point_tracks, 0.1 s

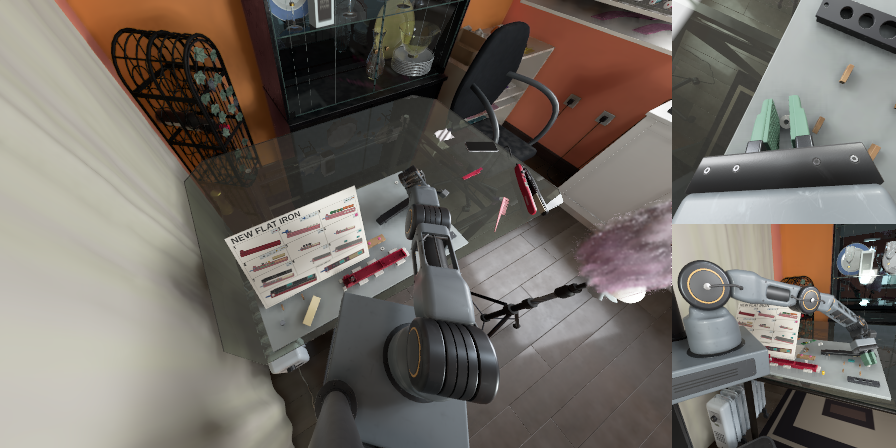R 400 -58 972, 60 64 47, -45 76 -47, 15. Base. Head 12 58. Camera 828, 0 -53 -85
0: (416.8, 189.1, 0.916)
1: (430.2, 206.3, 0.981)
2: (428.1, 212.4, 0.964)
base: (0.000, 0.000, 0.000)
head: (0.208, 1.013)

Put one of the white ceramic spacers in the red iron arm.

0: (417.4, 187.9, 0.909)
1: (430.7, 205.4, 0.973)
2: (428.7, 211.2, 0.957)
base: (0.000, 0.000, -0.001)
